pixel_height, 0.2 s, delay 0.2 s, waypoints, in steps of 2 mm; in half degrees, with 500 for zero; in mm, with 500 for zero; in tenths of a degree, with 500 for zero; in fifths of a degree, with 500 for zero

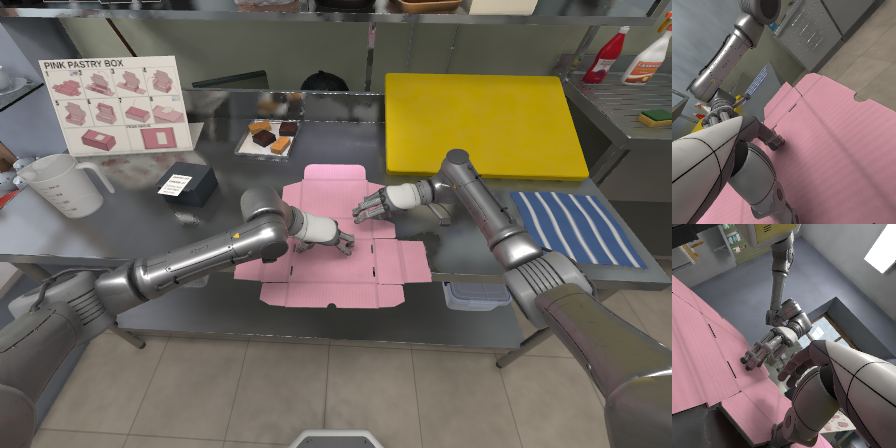R 80 584 530, -72 69 10, -66 -63 -42, 61, tips 11 6 134, 26 84 135, 6 84 135, -11 43 72. L -30 613 444, 2 96 26, -100 4 -6, 104, tips 8 12 132, 25 -112 135, 7 -113 135, -11 -43 71. Base. Head 0 49. Camera 1477, 0 75 66, 100 0 0

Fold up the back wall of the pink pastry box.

R364219451515496499486t503519499i500500500m500500500r500500500 L323253426499499504490t501496501i502503501m500500500r500499500 E501500
